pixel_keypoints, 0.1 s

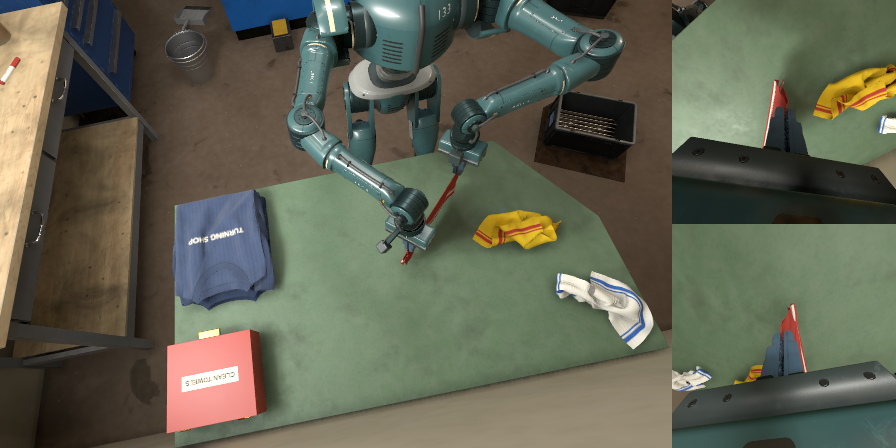R 194 57 900, 19 45 87, -79 -45 41, 3. L 346 -154 972, 20 45 87, 79 45 -41, 3. Base. Camera 1843, -8 -38 -92

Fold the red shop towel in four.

R572500500577535498568527502 L625376500625421498616414502 B500500500
